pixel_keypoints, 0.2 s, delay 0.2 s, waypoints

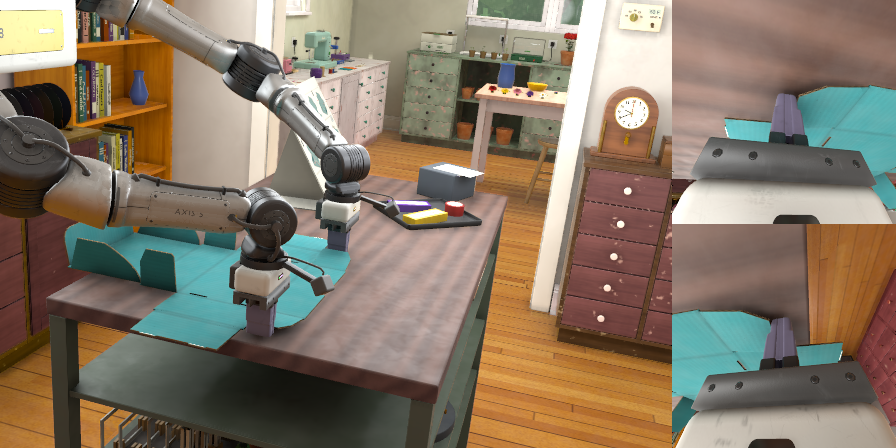R -114 154 1110, -9 95 31, -30 27 -91, 0. L 3 48 1470, -9 95 30, -30 27 -92, 0. Base. Camera 1371, 8 -95 -31

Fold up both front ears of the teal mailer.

R435496507433603508428610508 L504422478497514477500509478 B500500500
